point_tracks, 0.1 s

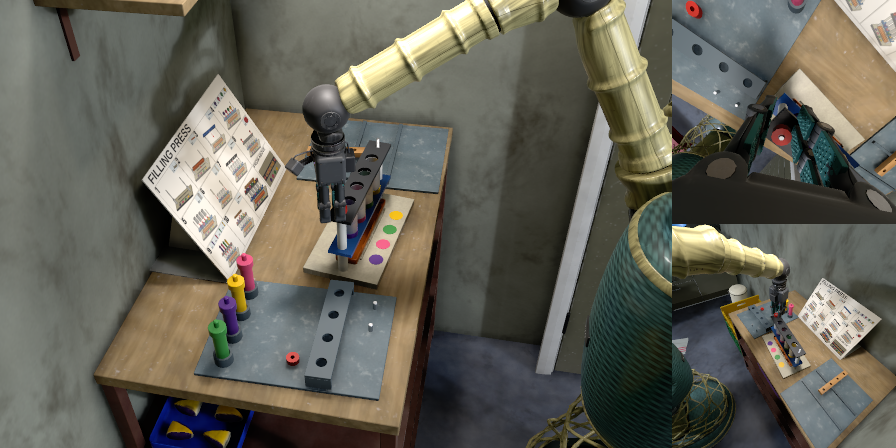R -10 -34 1467, 3 75 66, -13 -65 75, 31. Camera 1140, -3 -75 -66
0: (327.9, 157.8, 1.388)
1: (331.8, 214.4, 1.448)
2: (328.7, 198.3, 1.486)

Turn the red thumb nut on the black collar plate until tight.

0: (340.7, 156.7, 1.388)
1: (344.4, 213.2, 1.449)
2: (340.4, 197.4, 1.486)
